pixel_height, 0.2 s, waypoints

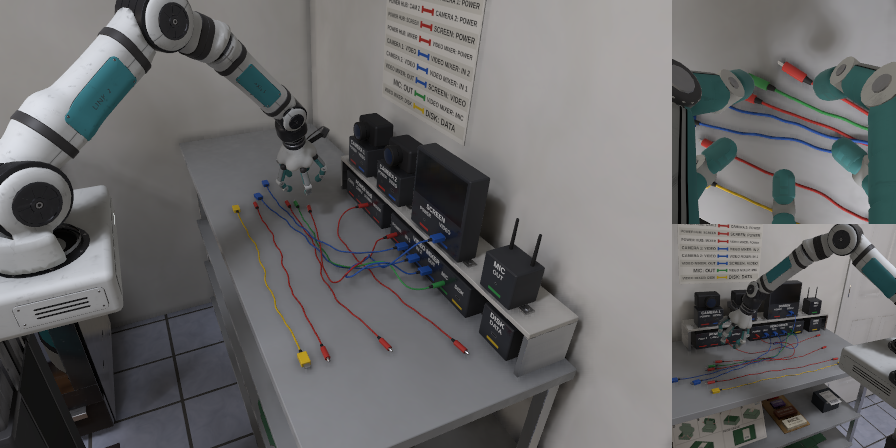R -97 625 1230, 7 91 41, -25 41 -88, 72, tips 0 -44 147, 42 -14 147, 26 36 146, -26 36 146, -42 -14 147. Base. Camera 755, 0 53 85, 100 0 0

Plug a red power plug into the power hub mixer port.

R301179122491486502501t500500500i500500500m500500500r500500500l500500500
